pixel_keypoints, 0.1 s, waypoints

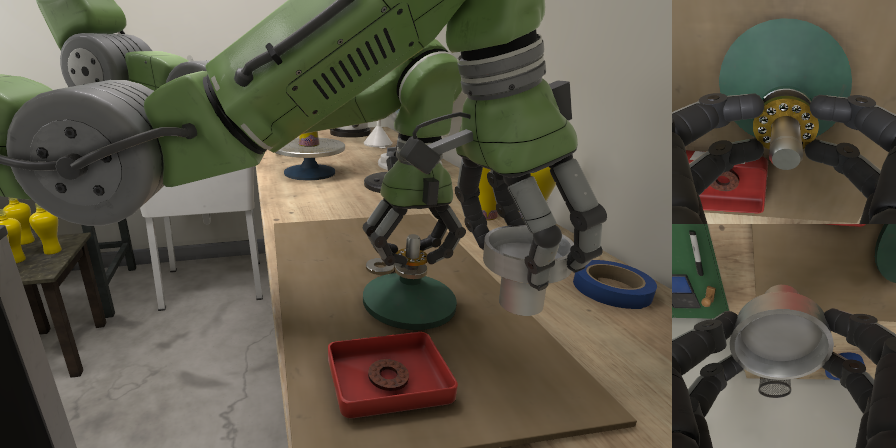R 174 20 391, 31 84 44, -26 -37 89, 59, tips 18 -39 146, 18 36 146, -18 37 146, -18 -40 146. L 109 52 622, 0 92 39, 97 -10 23, 29, tips 19 24 130, 18 -21 130, -18 -23 130, -18 24 131. Base. Camera 1274, 0 -92 -39

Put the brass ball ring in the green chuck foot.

R669343501710552519665508485t500517497i504477495m504475494r504525494 L578446509583560505561564510t500498499i500503498m500504498r500495497 B500500500
